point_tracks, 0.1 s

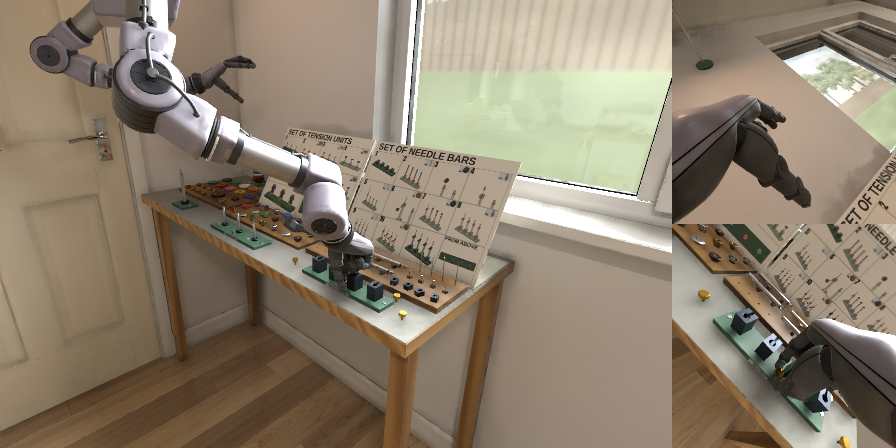R 18 120 824, 0 92 38, 50 -33 80, 3, tips 15 33 124, 21 59 126, 5 43 71, -11 40 63, -27 38 57. L -294 -462 1257, 89 26 38, -40 84 36, 96, tips 15 12 123, 26 -105 124, 5 -106 125, -16 -106 122, -40 -102 103. Base. Camera 434, 1 -94 -35
0: (344.3, 227.5, 0.779)
1: (341.0, 281.4, 0.815)
2: (346.1, 276.7, 0.834)
3: (0.015, 0.033, 0.124)
4: (0.021, 0.059, 0.126)
5: (0.005, 0.043, 0.071)
6: (-0.011, 0.040, 0.063)
7: (-0.027, 0.038, 0.057)
10: (207.8, 66.4, 1.212)
11: (239.3, 98.8, 1.278)
12: (250.7, 64.3, 1.236)
13: (0.015, 0.012, 0.123)
14: (0.026, -0.105, 0.124)
15: (0.005, -0.106, 0.125)
16: (-0.016, -0.106, 0.122)
17: (-0.040, -0.102, 0.103)
base: (0.000, 0.000, 0.000)

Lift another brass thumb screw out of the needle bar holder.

0: (344.3, 227.5, 0.779)
1: (341.3, 281.1, 0.816)
2: (345.8, 277.0, 0.832)
3: (0.016, 0.037, 0.123)
4: (0.022, 0.055, 0.124)
5: (0.005, 0.043, 0.069)
6: (-0.011, 0.040, 0.062)
7: (-0.027, 0.039, 0.055)
10: (207.8, 66.3, 1.212)
11: (239.3, 98.8, 1.278)
12: (250.8, 64.3, 1.236)
